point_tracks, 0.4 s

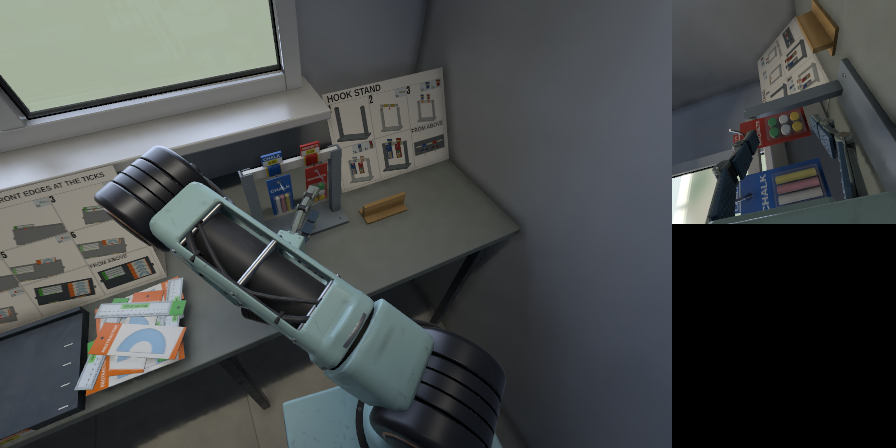R -59 -47 802, 32 -76 56, -3 59 81, 86. Base. Camera 733, 0 -64 -77
0: (293.3, 242.1, 0.734)
1: (311.2, 190.3, 0.759)
2: (312.3, 216.9, 0.845)
base: (0.000, 0.000, 0.000)

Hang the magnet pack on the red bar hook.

0: (287.7, 252.8, 0.691)
1: (306.9, 197.5, 0.715)
2: (308.6, 224.7, 0.801)
